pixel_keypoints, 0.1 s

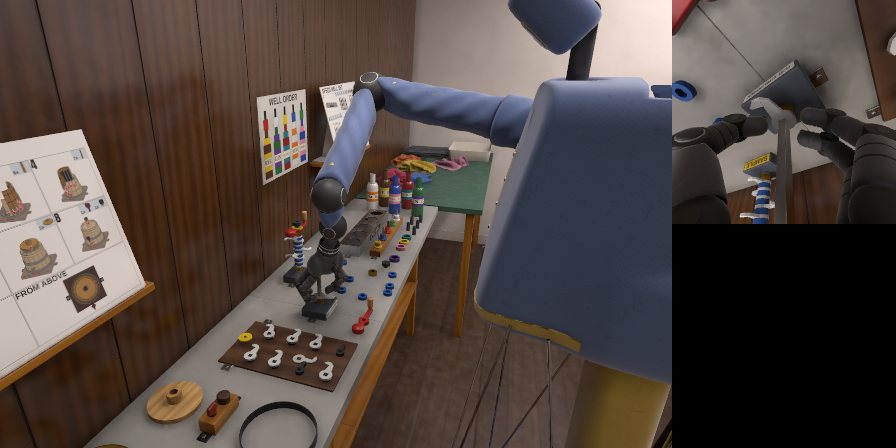R -51 216 1321, -16 79 59, -87 17 -47, 36, tips 0 -30 159, 15 28 160, -15 28 160. Base. Camera 736, -1 -93 -36

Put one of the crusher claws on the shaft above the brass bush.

R489559497489600495476606498t500502500i500498500m500499500 B500500500
